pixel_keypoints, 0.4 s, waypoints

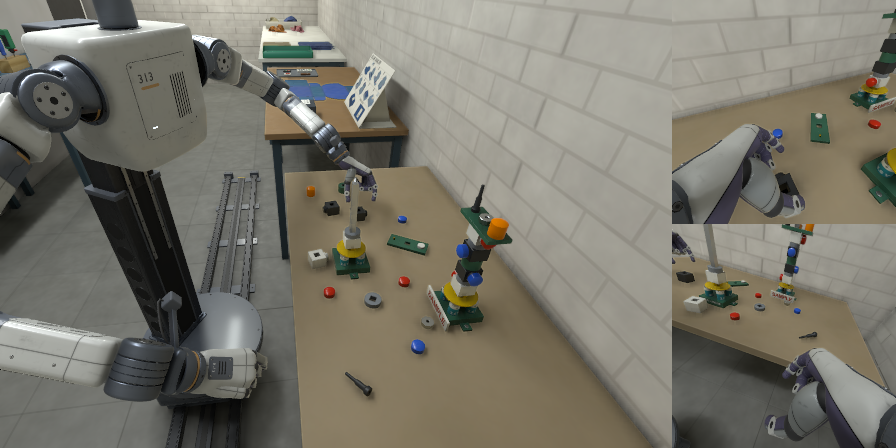R -180 279 663, -6 50 86, 99 -5 10, 38, tips 15 10 124, 15 84 126, 6 43 74, -10 40 66, -22 39 59. L 81 -85 1115, 3 100 7, -100 4 -8, 45, tips 15 -5 125, 15 -88 125, 6 -43 74, -10 -40 66, -21 -39 60. Base. Camera 669, 3 -81 -59

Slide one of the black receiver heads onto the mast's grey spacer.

R393699500389717500423712501t500500500i500500500m500500500r500500500l500500500 L520410520512466516534463523t500500500m500500500r500500500l500500500 B500500500
